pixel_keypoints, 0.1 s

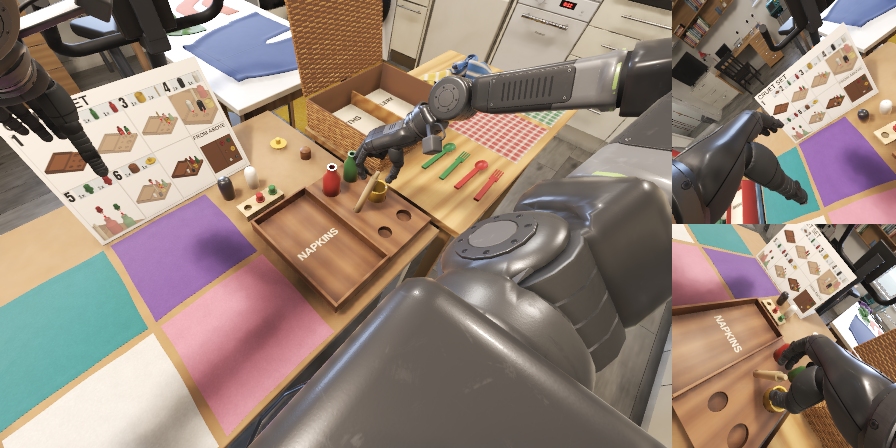R 92 -110 654, -3 60 80, -95 -27 17, 40, tips 15 19 125, 24 74 125, 6 74 125, -10 40 67, -22 39 60. L -347 -106 397, -3 60 80, 72 57 -40, 96, tips 15 12 123, 21 -106 124, 4 -106 125, -13 -107 122, -28 -104 102. Base. Head -46 52. Camera 610, 3 -60 -80

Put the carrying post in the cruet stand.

R548358500550430501528421499t500505500i500497500m500496500r500500500l501500500 L170243500 B500500500
